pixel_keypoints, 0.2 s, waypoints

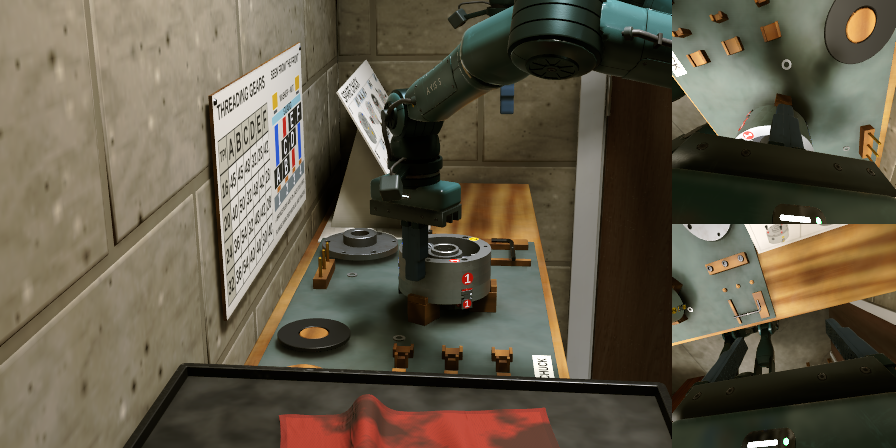R 283 -205 1520, 3 96 29, 17 -29 94, 110. L 104 61 1203, 3 96 29, -79 -16 59, 0. Base. Camera 505, -3 -95 -30

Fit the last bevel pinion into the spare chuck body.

R670204500 L577435500571565501584569501 B500500500
